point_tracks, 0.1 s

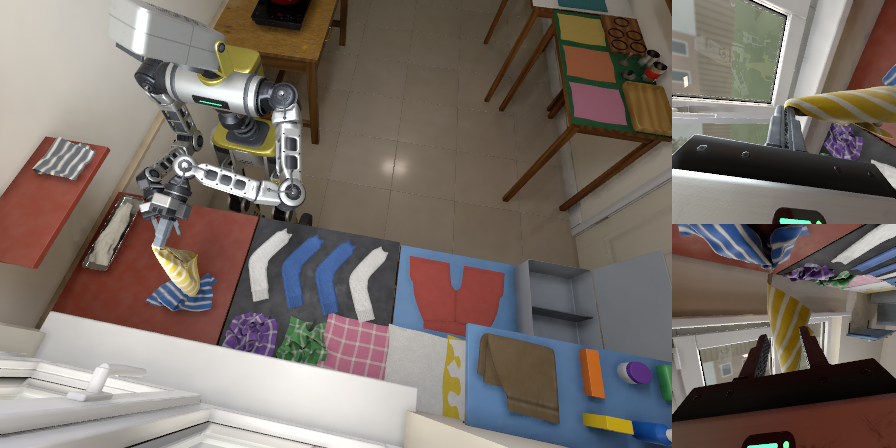R -552 34 1083, 40 91 -11, 86 -33 39, 42. L -460 48 851, -29 95 -9, 6 11 99, 2. Base. Camera 1980, 2 -44 -90
0: (156.9, 200.8, 1.096)
1: (159.0, 236.6, 1.071)
2: (178.9, 230.2, 1.095)
10: (174.0, 197.8, 0.862)
11: (161.2, 241.5, 0.862)
12: (156.2, 241.1, 0.840)
base: (0.000, 0.000, 0.000)

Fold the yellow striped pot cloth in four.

0: (159.9, 199.6, 1.094)
1: (161.5, 235.4, 1.067)
2: (180.7, 230.3, 1.098)
10: (173.9, 197.8, 0.862)
11: (161.0, 241.5, 0.861)
12: (156.4, 241.1, 0.841)
